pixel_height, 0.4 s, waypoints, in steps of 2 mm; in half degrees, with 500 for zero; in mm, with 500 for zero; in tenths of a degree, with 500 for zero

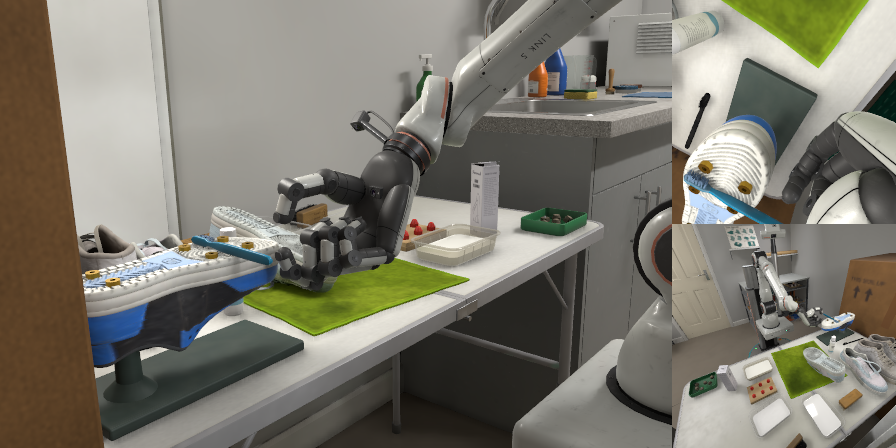R -76 205 749, -80 0 -60, 0 100 0, 14, tips 24 41 155, 25 90 157, 9 62 106, -14 57 94, -30 56 85. Base. Camera 1072, -1 24 97, 100 3 0

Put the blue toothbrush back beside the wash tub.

R276241432500500499497t500501499i500497498m500500498r500500498l500500498 B500500500
